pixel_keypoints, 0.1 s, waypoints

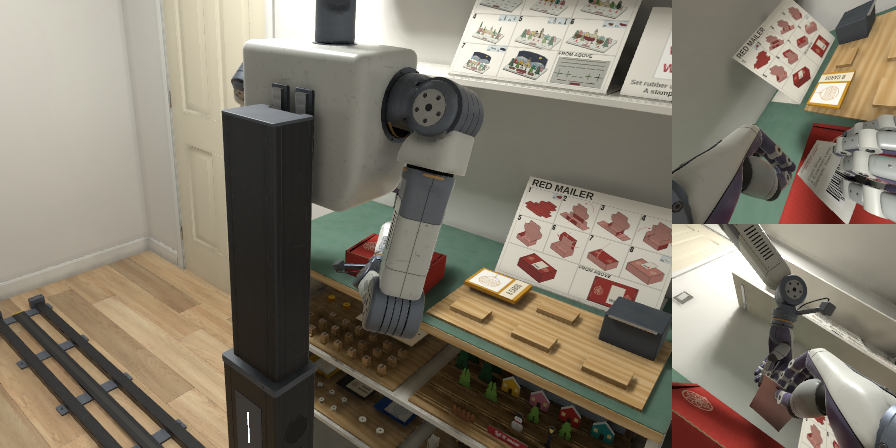R 166 34 1416, 41 1 91, 15 -99 -6, 0, tips 15 46 123, 21 58 123, 3 54 121, -13 73 122, -28 75 109. L 199 -5 1490, -3 92 40, -97 7 -25, 0, tips 13 -42 122, 23 -48 125, 4 -50 125, -13 -51 121, -28 -53 109. Base. Camera 1590, 4 -92 -40

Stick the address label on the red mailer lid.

R552521497560525501561514501t503515494i500495499m501496497r500501500l500500500 L572436500565496500572495500t501500500i500498501m500501499r500500500l500500500 B500500500
